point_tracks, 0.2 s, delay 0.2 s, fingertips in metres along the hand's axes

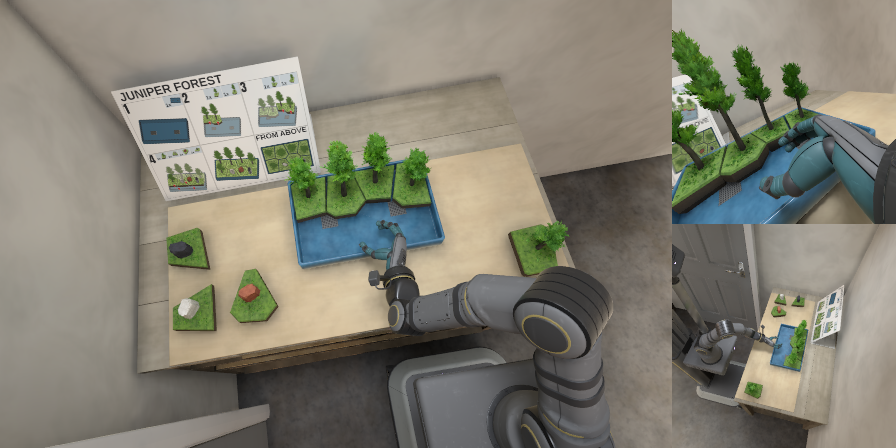R 82 25 913, -63 -35 69, 65 -72 23, 47, tips 12 9 104, 18 69 105, 3 69 105. Base. Camera 961, -7 -36 -93
0: (412.6, 256.3, 0.831)
1: (362.0, 245.3, 0.905)
2: (380.9, 223.4, 0.921)
3 thumb: (0.012, 0.009, 0.104)
4 index: (0.018, 0.069, 0.105)
5 middle: (0.003, 0.069, 0.105)
base: (0.000, 0.000, 0.000)

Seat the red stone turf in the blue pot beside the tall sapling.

0: (397.7, 251.4, 0.845)
1: (343.0, 257.1, 0.897)
2: (352.5, 229.6, 0.919)
3 thumb: (0.013, 0.009, 0.104)
4 index: (0.018, 0.070, 0.105)
